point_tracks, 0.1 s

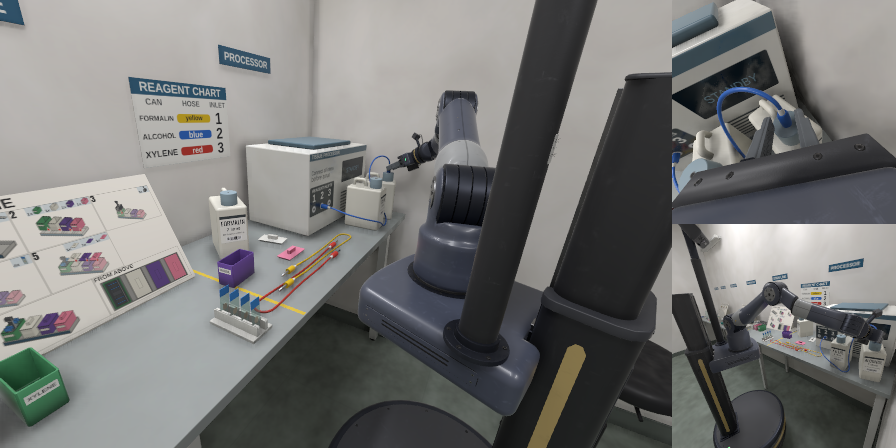R 242 -245 1304, -66 21 72, 68 -22 70, 32. Base. Camera 447, 5 -93 -35
0: (414.7, 156.2, 1.218)
1: (387.7, 167.0, 1.286)
2: (394.3, 165.9, 1.322)
base: (0.000, 0.000, 0.000)

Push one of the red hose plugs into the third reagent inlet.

0: (419.9, 152.9, 1.194)
1: (392.3, 164.6, 1.263)
2: (399.1, 163.6, 1.299)
